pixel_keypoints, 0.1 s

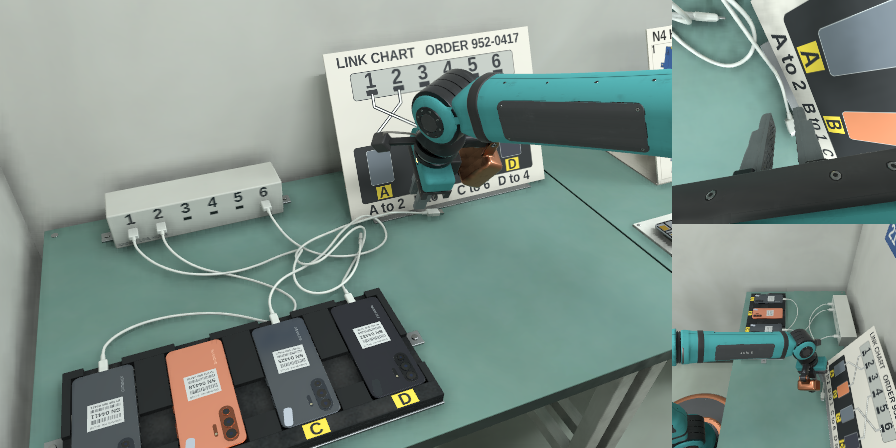R 144 -49 950, -7 51 86, -13 -86 50, 21. Camera 1433, 0 -79 -62

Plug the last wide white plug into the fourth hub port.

R597393505584471505579442505
